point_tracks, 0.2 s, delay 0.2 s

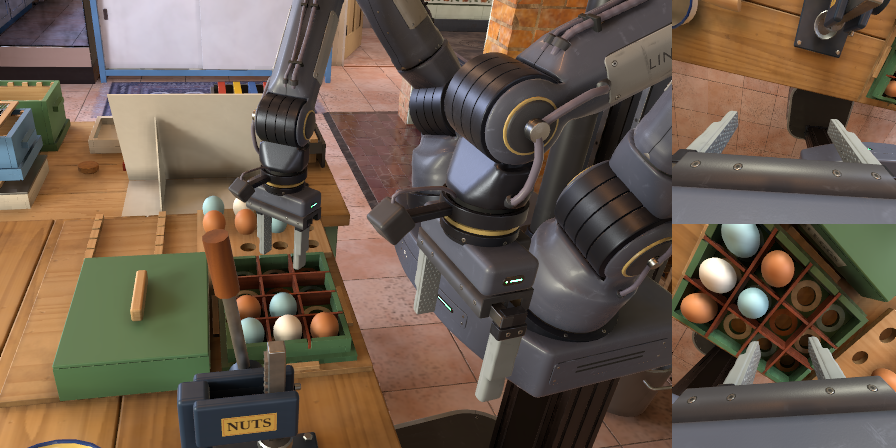R -86 46 960, -6 86 50, -83 -32 46, 58. L 110 107 553, -6 86 50, -33 -49 81, 110. Base. Camera 631, 6 -86 -50
0: (282.7, 184.7, 0.900)
1: (300.9, 260.3, 0.942)
2: (262.5, 243.5, 0.978)
10: (477.2, 227.5, 0.492)
11: (422.4, 297.4, 0.605)
12: (492.1, 389.4, 0.500)
base: (0.000, 0.000, 0.000)

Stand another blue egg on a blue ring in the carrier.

0: (279.4, 157.4, 0.985)
1: (296.3, 227.7, 1.027)
2: (261.1, 213.3, 1.063)
10: (476.8, 227.0, 0.493)
11: (422.0, 297.2, 0.605)
12: (491.8, 388.9, 0.500)
